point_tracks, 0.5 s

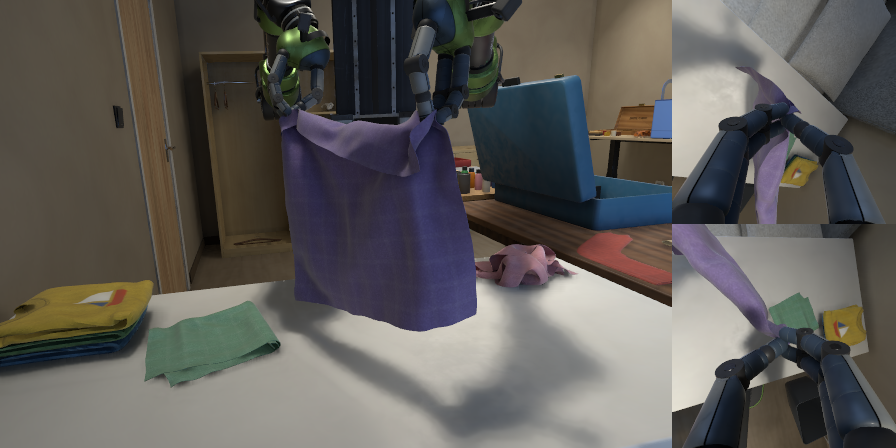R -77 -186 699, -19 96 -21, -96 -22 -15, 0, tips 0 -4 144, 12 3 146, -12 3 146. L 108 -128 490, -18 98 -13, -69 -22 -69, 0, tips 0 5 145, 12 -4 146, -12 -5 147. Base. Camera 1149, -4 -97 -24
0: (303.2, 45.9, 0.724)
1: (294.2, 111.3, 0.700)
2: (282.3, 108.1, 0.698)
3: (0.000, -0.004, 0.144)
4: (0.012, 0.003, 0.146)
5: (-0.012, 0.003, 0.146)
10: (444.3, 16.0, 0.505)
11: (424.4, 107.7, 0.483)
12: (433.8, 114.7, 0.497)
13: (0.000, 0.005, 0.145)
14: (0.012, -0.004, 0.146)
15: (-0.012, -0.005, 0.147)
base: (0.000, 0.000, 0.000)

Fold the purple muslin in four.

0: (303.1, 45.7, 0.724)
1: (293.5, 110.8, 0.700)
2: (281.6, 107.6, 0.697)
3: (0.000, 0.017, 0.131)
4: (0.012, -0.013, 0.137)
5: (-0.012, -0.015, 0.137)
10: (445.0, 16.1, 0.506)
11: (424.8, 107.4, 0.482)
12: (434.0, 114.5, 0.496)
13: (0.000, -0.018, 0.131)
14: (0.012, 0.015, 0.137)
15: (-0.012, 0.015, 0.137)
